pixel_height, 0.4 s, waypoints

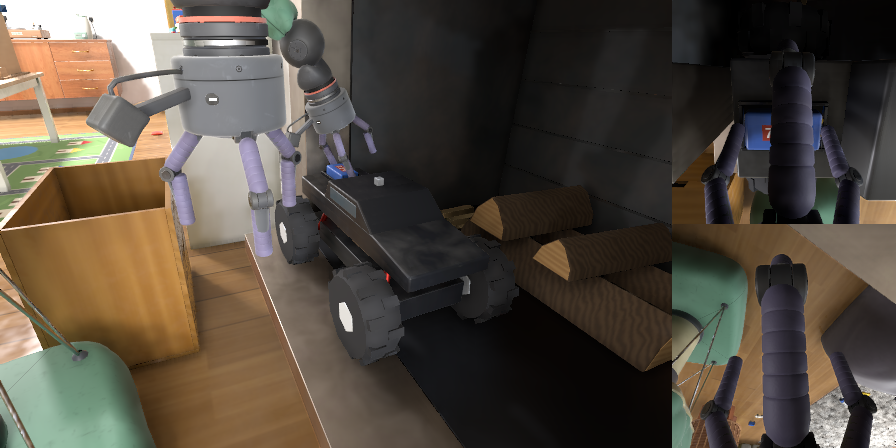R -81 157 319, 1 100 0, 100 -1 -9, 102. L 35 231 761, 38 91 17, 77 -21 -60, 88. Camera 426, 0 44 90, 100 0 0

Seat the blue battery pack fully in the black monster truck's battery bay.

R247225269 L352162195499500499514
